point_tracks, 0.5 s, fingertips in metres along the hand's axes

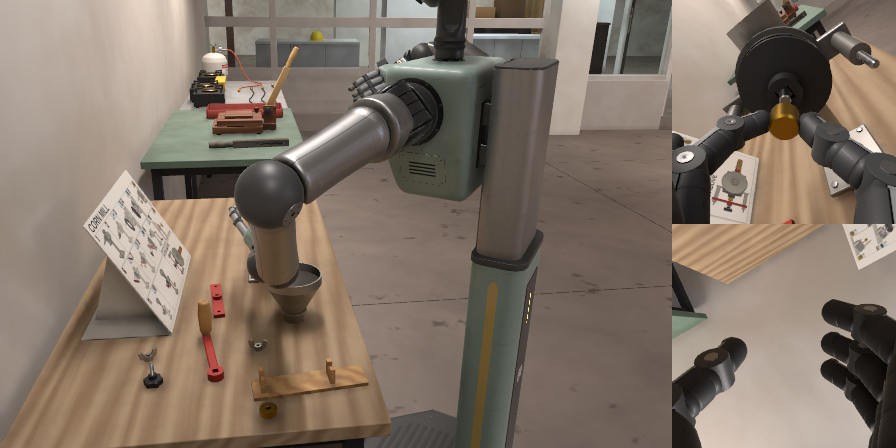R 68 -393 1811, -85 52 4, -6 -2 -100, 50, tips 0 -35 145, 23 33 146, 0 33 147, -23 33 147. L -167 -2 1389, -12 -35 93, 76 57 31, 15, tips 0 18 144, 23 -78 145, 0 -15 146, -23 -79 145. Base. Camera 696, 1 -93 -36
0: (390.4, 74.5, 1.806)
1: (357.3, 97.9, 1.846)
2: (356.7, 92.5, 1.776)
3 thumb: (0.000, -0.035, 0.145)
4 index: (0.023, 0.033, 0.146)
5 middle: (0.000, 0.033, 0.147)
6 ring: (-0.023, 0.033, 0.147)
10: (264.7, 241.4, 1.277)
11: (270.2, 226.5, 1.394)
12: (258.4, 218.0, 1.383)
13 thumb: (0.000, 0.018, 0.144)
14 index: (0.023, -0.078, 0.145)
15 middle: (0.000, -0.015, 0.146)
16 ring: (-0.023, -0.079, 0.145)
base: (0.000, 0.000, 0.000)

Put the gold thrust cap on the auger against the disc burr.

0: (390.4, 74.6, 1.806)
1: (357.3, 97.9, 1.846)
2: (356.7, 92.5, 1.776)
4 index: (0.023, 0.033, 0.147)
5 middle: (0.000, 0.032, 0.147)
10: (264.9, 241.0, 1.279)
11: (267.9, 224.3, 1.394)
12: (261.0, 219.4, 1.387)
13 thumb: (0.000, 0.006, 0.140)
14 index: (0.023, -0.079, 0.145)
15 middle: (0.000, 0.002, 0.139)
